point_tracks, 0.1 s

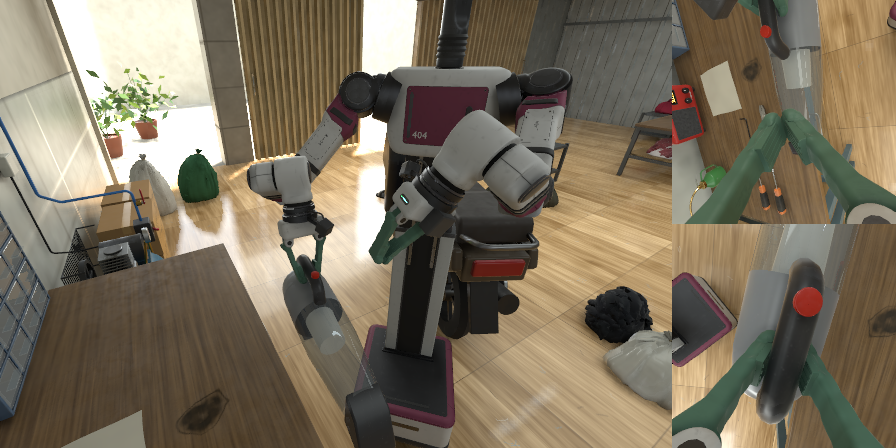R -58 105 673, 11 96 24, -91 20 -36, 12. L 72 46 508, -52 70 49, 77 14 62, 0. Camera 639, -1 -87 -48
0: (299.4, 217.8, 0.644)
1: (314.5, 271.4, 0.679)
2: (300.0, 275.3, 0.667)
10: (430.8, 195.9, 0.449)
11: (384.7, 252.8, 0.514)
12: (376.0, 251.8, 0.501)

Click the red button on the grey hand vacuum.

0: (316.3, 221.3, 0.621)
1: (329.8, 278.1, 0.648)
2: (320.8, 280.9, 0.641)
10: (410.6, 202.2, 0.456)
11: (372.3, 257.1, 0.527)
12: (362.4, 255.8, 0.517)
